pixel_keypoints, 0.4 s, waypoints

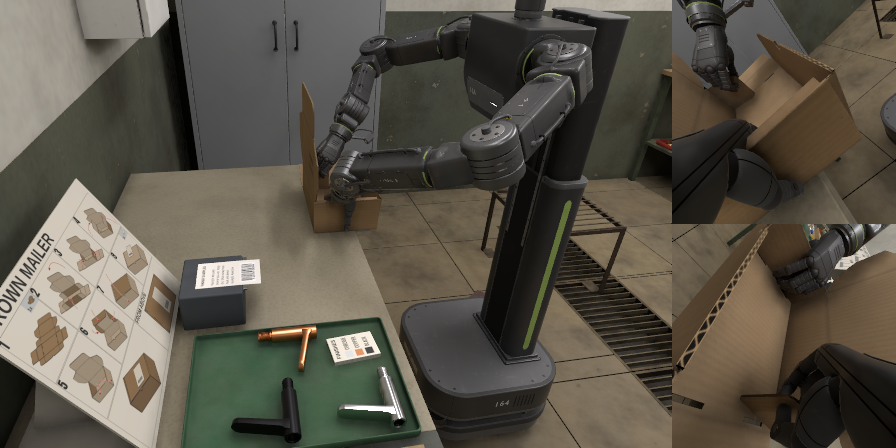R -40 -133 1322, -43 72 54, -24 49 -84, 0, tips 12 30 89, 17 42 91, 6 38 51, -8 35 47, -18 35 43. L 21 1 1147, -1 88 48, 19 47 -86, 3, tips 15 -31 105, 21 -46 104, 3 -47 105, -10 -48 102, -24 -47 92. Base. Camera 1398, 2 -86 -51

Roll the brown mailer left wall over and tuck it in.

R503379502485430503483434503t505518490i503486489m500499502r500500500l500500500 L510433493509502502507496496t503462477i496517491m501510495r501505498l501503500 B500500500
